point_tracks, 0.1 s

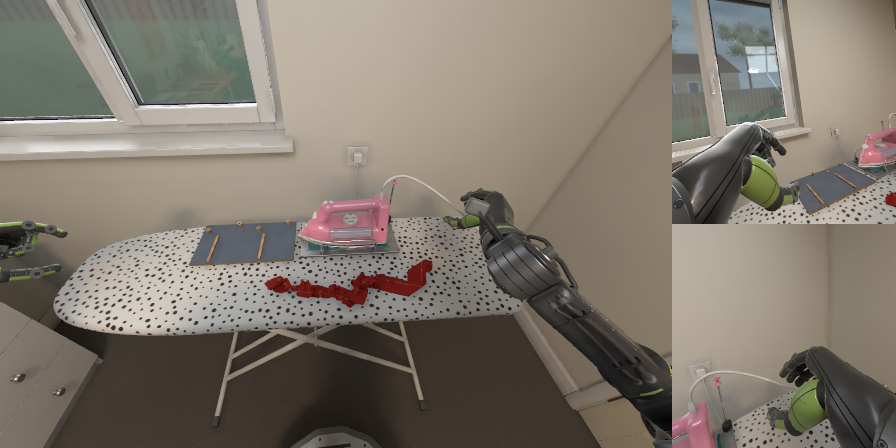R 271 -31 540, -27 -6 96, 71 -69 15, 46, tips 15 17 124, 21 78 125, 4 77 125, -13 78 122, -28 80 109. L -505 48 437, 62 11 78, 1 99 -15, 29, tips 15 -16 124, 15 -77 125, 6 -44 75, -10 -40 66, -21 -39 59. Base. Head -6 43. Camera 1433, 0 -73 -68
0: (509.2, 209.3, 0.425)
1: (448.0, 219.0, 0.535)
2: (466.9, 198.8, 0.545)
3: (0.015, 0.017, 0.124)
4: (0.021, 0.078, 0.125)
5: (0.004, 0.077, 0.125)
6: (-0.013, 0.078, 0.122)
7: (-0.028, 0.080, 0.109)
10: (-76.9, 247.5, 0.344)
11: (50.3, 263.6, 0.433)
12: (54.8, 236.1, 0.441)
13: (0.015, -0.016, 0.124)
14: (0.015, -0.077, 0.125)
15: (0.006, -0.044, 0.075)
16: (-0.010, -0.040, 0.066)
17: (-0.021, -0.039, 0.059)
base: (0.000, 0.000, 0.000)
head: (-0.098, 0.750)

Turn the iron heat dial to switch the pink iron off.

0: (514.3, 209.1, 0.423)
1: (451.4, 218.7, 0.533)
2: (470.9, 199.0, 0.543)
3: (0.015, 0.016, 0.124)
7: (-0.028, 0.079, 0.109)
10: (-76.7, 247.5, 0.344)
11: (50.4, 263.5, 0.434)
12: (54.8, 236.2, 0.441)
13: (0.015, -0.017, 0.124)
16: (-0.010, -0.041, 0.066)
head: (-0.100, 0.750)
